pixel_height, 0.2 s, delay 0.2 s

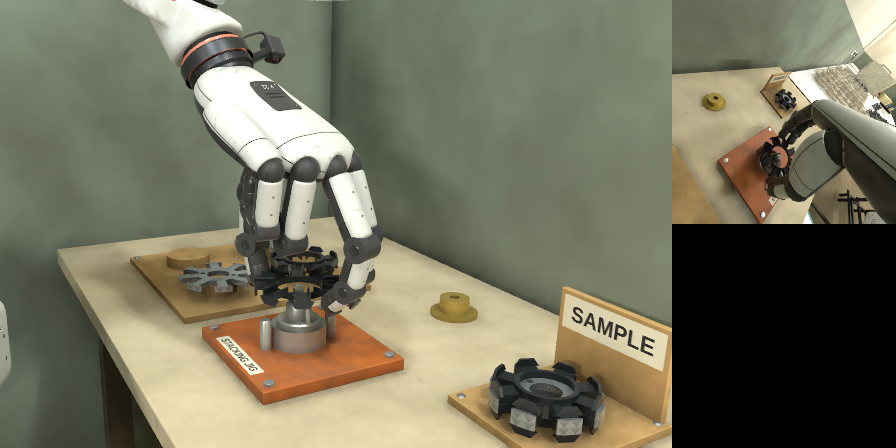R -29 213 607, 0 100 -1, 79 0 -61, 78, tips 21 16 177, 34 115 178, 9 115 178, -14 60 80, -31 60 73. Camera 290, 1 26 97, 100 -2 0

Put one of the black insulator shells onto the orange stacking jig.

R298290063498501500485t501509500i500497499m500495499r500500500l501500500
